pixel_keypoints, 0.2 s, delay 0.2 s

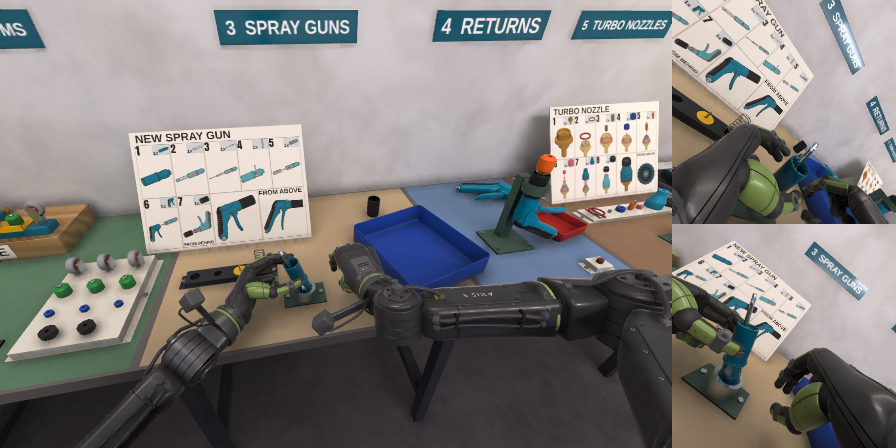R 9 105 616, -17 36 91, -27 -91 31, 18, tips 15 30 124, 23 63 125, 7 63 125, -10 40 66, -22 39 60. L -88 94 590, 91 -22 34, 40 55 -73, 47, tips 15 -16 125, 24 -78 125, 7 -78 126, -10 -40 66, -21 -39 60. Base. Head -11 35. Camera 1282, 0 -81 -58

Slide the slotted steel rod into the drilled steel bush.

R517552500t500500499i500500500m500501500r500500500l500500500 L395595496461585500452554493t500499500i501500500m500501500r500500500l500500500 B500500500
